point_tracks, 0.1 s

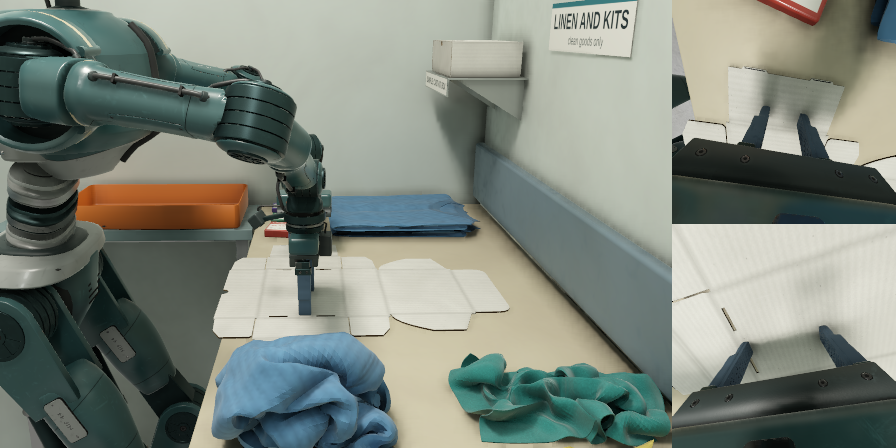R -51 124 1128, 1 96 28, 1 -28 96, 94. L -65 50 1379, 1 96 28, 100 0 -3, 39. Base. Camera 455, 0 -96 -28
0: (304.0, 228.5, 1.094)
1: (303.7, 308.2, 1.073)
2: (307.5, 282.5, 1.182)
10: (303.3, 191.2, 1.346)
11: (318.4, 246.5, 1.379)
12: (290.4, 246.4, 1.380)
base: (0.000, 0.000, 0.000)

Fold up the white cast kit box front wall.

0: (301.9, 233.9, 1.094)
1: (300.1, 313.8, 1.075)
2: (304.7, 287.0, 1.184)
10: (302.2, 194.3, 1.349)
11: (317.2, 249.3, 1.382)
12: (289.1, 249.2, 1.383)
